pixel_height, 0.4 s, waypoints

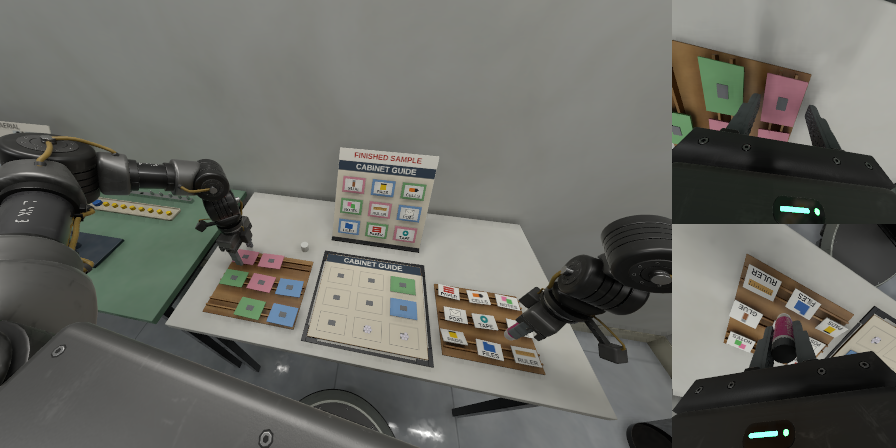R 416 535 176, 0 100 0, -87 0 -49, 25. L -302 609 440, 0 100 -2, 18 2 98, 63. Base. Head 16 47. Camera 638, 0 73 68, 100 0 0

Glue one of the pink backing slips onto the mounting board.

R519328103501500500475 L244254021502500500500 B500500500
